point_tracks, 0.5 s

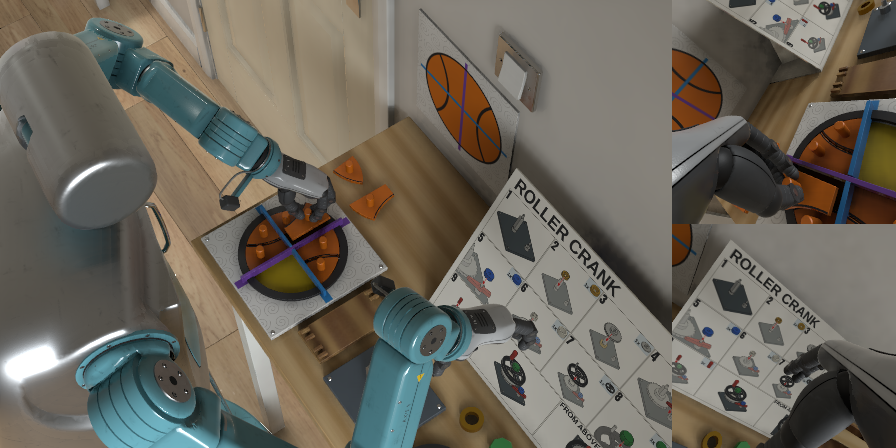R 186 167 1458, 4 52 86, 93 -34 16, 96, tips 15 -12 123, 21 106 124, 4 106 125. L -46 -18 1802, 4 51 86, -100 3 3, 6, tips 15 -36 124, 21 -56 126, 4 -57 125. Camera 1576, -4 -52 -86
0: (484.5, 310.0, 1.355)
1: (437.5, 367.7, 1.449)
2: (518.2, 335.5, 1.467)
3: (0.015, -0.012, 0.123)
4: (0.021, 0.106, 0.124)
5: (0.004, 0.106, 0.125)
10: (301.3, 170.5, 1.699)
11: (298.3, 211.9, 1.802)
12: (314.3, 211.5, 1.801)
13: (0.015, -0.036, 0.124)
14: (0.021, -0.056, 0.126)
15: (0.004, -0.057, 0.125)

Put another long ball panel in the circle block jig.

10: (301.6, 174.2, 1.699)
11: (300.2, 217.4, 1.800)
12: (312.7, 217.0, 1.800)
13: (0.016, -0.040, 0.123)
14: (0.021, -0.054, 0.124)
15: (0.004, -0.055, 0.124)
